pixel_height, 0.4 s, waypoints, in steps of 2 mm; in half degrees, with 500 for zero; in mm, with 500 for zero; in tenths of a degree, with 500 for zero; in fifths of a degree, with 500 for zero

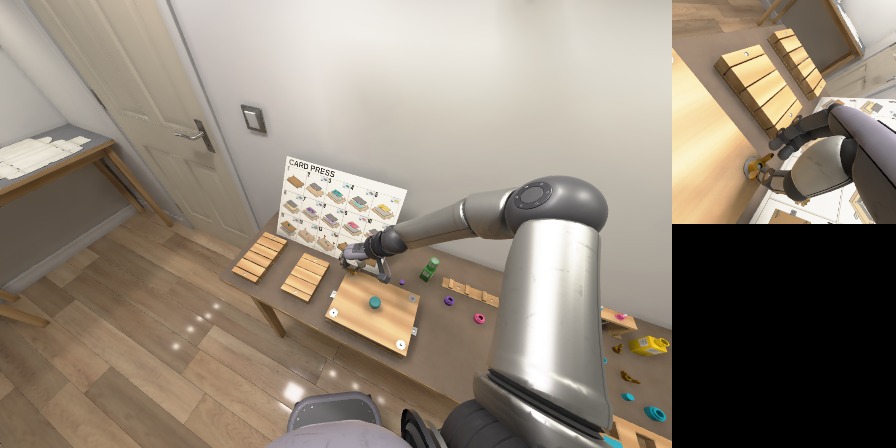R 49 607 353, 0 100 1, -94 0 35, 18, tips 12 24 104, 20 54 105, 5 55 105, -8 34 56. Base. Head -5 49. Camera 1493, 0 75 66, 100 0 0

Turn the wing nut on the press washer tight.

R353267443499374499490t501505499i500497499m500498499r500500499 B500500500
